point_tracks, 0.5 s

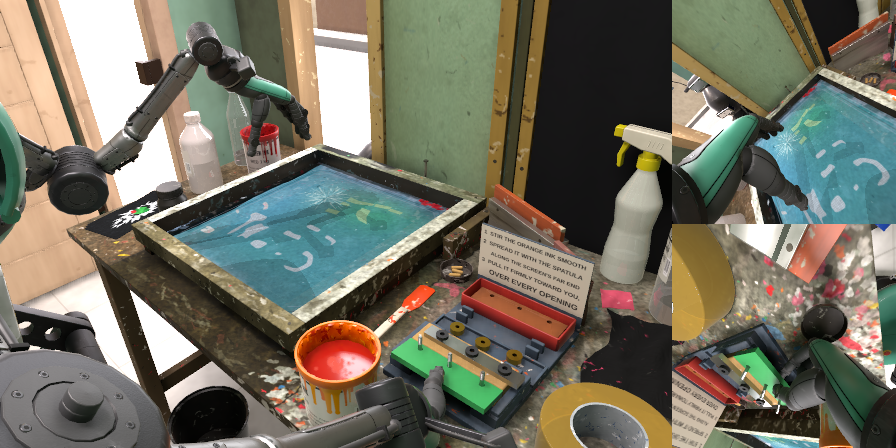R 134 211 700, 36 -37 86, 0 92 40, 2, tips 16 34 124, 17 57 126, 6 45 62, -10 43 56, -22 42 51. L -106 -155 988, 7 86 51, -81 34 -48, 96, tips 15 12 123, 21 -106 124, 4 -106 125, -13 -107 122, -28 -104 102. Base. Camera 597, -7 -86 -51
0: (415.0, 448.1, 0.597)
1: (436.3, 375.2, 0.696)
2: (434.9, 388.3, 0.704)
3: (0.016, 0.034, 0.124)
4: (0.017, 0.057, 0.126)
5: (0.006, 0.045, 0.062)
6: (-0.010, 0.043, 0.056)
7: (-0.022, 0.042, 0.051)
10: (270.1, 76.8, 0.927)
11: (251.0, 149.3, 0.961)
12: (304.1, 132.6, 1.016)
13: (0.015, 0.012, 0.123)
14: (0.021, -0.106, 0.124)
15: (0.004, -0.106, 0.125)
16: (-0.013, -0.107, 0.122)
17: (-0.028, -0.104, 0.102)
base: (0.000, 0.000, 0.000)

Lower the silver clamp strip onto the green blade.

0: (400.8, 458.2, 0.578)
1: (424.9, 378.8, 0.675)
2: (423.2, 397.0, 0.687)
3: (0.015, 0.030, 0.124)
4: (0.015, 0.065, 0.125)
5: (0.006, 0.044, 0.070)
6: (-0.010, 0.040, 0.062)
7: (-0.022, 0.040, 0.057)
10: (269.8, 76.7, 0.927)
11: (250.8, 149.2, 0.960)
12: (304.0, 132.5, 1.016)
